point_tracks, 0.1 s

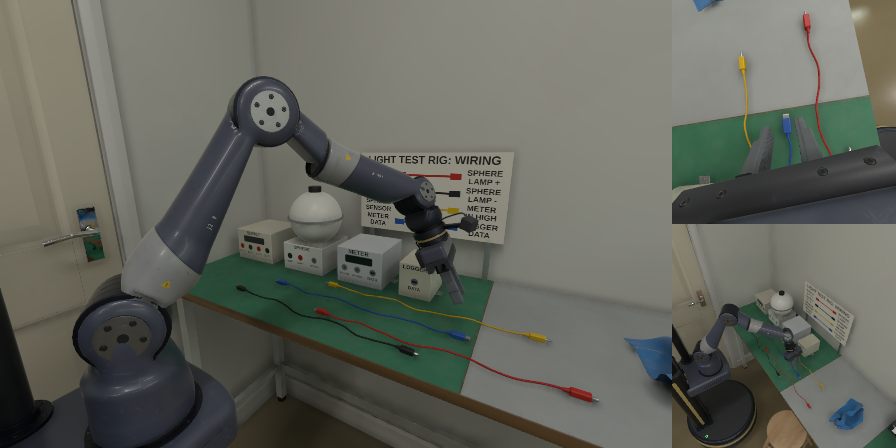R 255 145 657, 42 91 4, -42 23 -88, 30. Base. Camera 412, -2 -97 -24
0: (433.2, 240.7, 0.652)
1: (457.6, 287.6, 0.679)
2: (455.7, 297.8, 0.635)
base: (0.000, 0.000, 0.000)

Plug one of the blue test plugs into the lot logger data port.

0: (435.0, 256.9, 0.671)
1: (462.4, 303.0, 0.688)
2: (457.7, 313.4, 0.646)
